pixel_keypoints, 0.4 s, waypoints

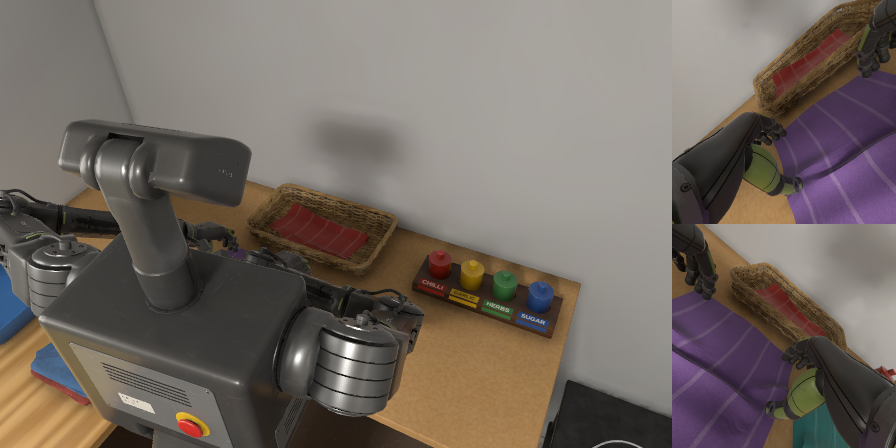R -119 145 1266, 5 67 74, 41 -69 60, 69, tips 15 6 125, 21 90 125, 4 91 125, -13 89 122, -28 91 108. L -286 87 1343, 13 71 69, -53 64 -55, 69, tips 15 -6 125, 21 -90 126, 4 -91 126, -13 -89 122, -28 -91 109. Base. Camera 971, -5 -75 -66

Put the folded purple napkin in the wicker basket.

R438543484437610488450577479t500511500i500487500m500487500r500488500l500488501 L367501485371566489389540481t500490500i500514500m500513500r500512500l500510501 B500500500
